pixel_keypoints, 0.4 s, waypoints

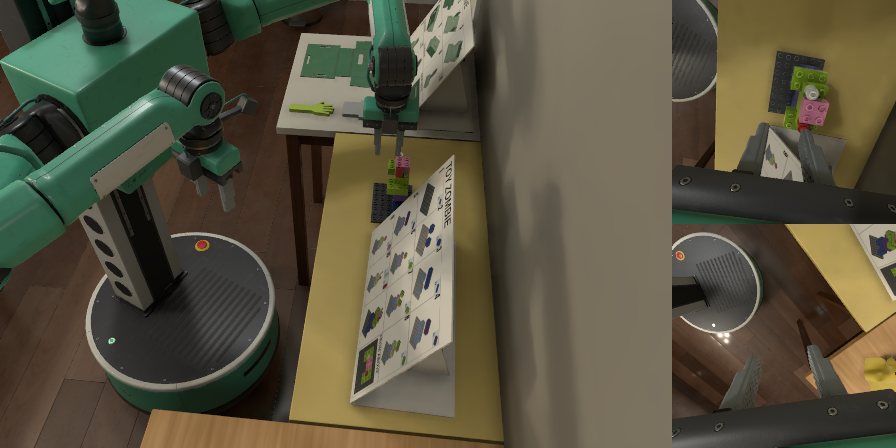R -204 -48 1015, 1 65 76, 80 45 -40, 51. L 113 -162 1299, 1 67 75, 99 7 -7, 33. Camera 1061, 0 -66 -75

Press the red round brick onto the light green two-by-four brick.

R367376500 L534294497545364497521362497
